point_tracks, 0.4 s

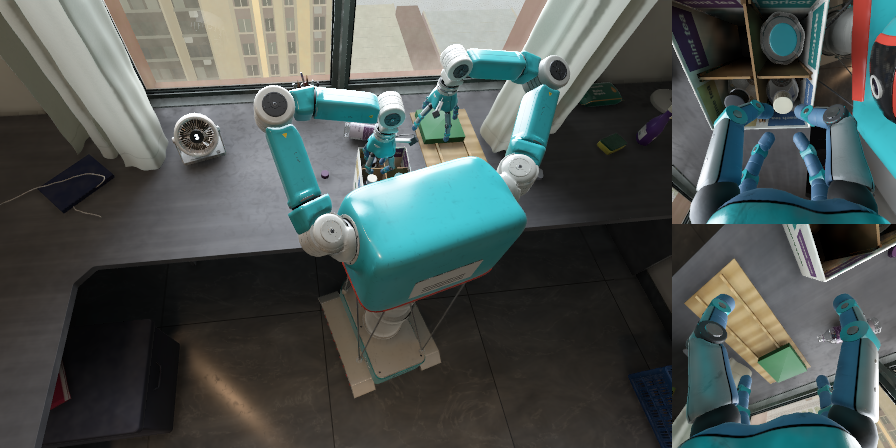R 311 -320 1184, -3 50 87, -35 -82 46, 126, tips 0 -71 123, 71 0 123, 0 70 123, -71 0 123. L 121 -174 1132, -7 53 85, 74 60 -31, 36, tips 0 25 123, 25 0 123, 0 -25 123, -25 0 123. Base. Camera 1930, 4 -50 -87
0: (445.1, 90.1, 1.080)
1: (445.5, 137.5, 1.151)
2: (423.5, 105.0, 1.217)
3: (0.000, -0.071, 0.123)
4: (0.071, 0.000, 0.123)
5: (0.000, 0.070, 0.123)
6: (-0.071, 0.000, 0.123)
10: (382.7, 135.9, 1.030)
11: (382.9, 170.0, 1.123)
12: (368.4, 159.8, 1.140)
13: (0.000, 0.025, 0.123)
14: (0.025, 0.000, 0.123)
15: (0.000, -0.025, 0.123)
16: (-0.025, 0.000, 0.123)
base: (0.000, 0.000, 0.000)

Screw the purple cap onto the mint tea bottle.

0: (444.7, 89.5, 1.080)
1: (445.1, 136.9, 1.151)
2: (423.2, 104.5, 1.218)
5: (0.000, 0.071, 0.123)
10: (382.6, 134.0, 1.026)
11: (383.0, 168.6, 1.118)
12: (368.0, 158.0, 1.136)
13: (0.000, 0.027, 0.123)
14: (0.027, 0.000, 0.123)
15: (0.000, -0.027, 0.123)
16: (-0.027, 0.000, 0.123)
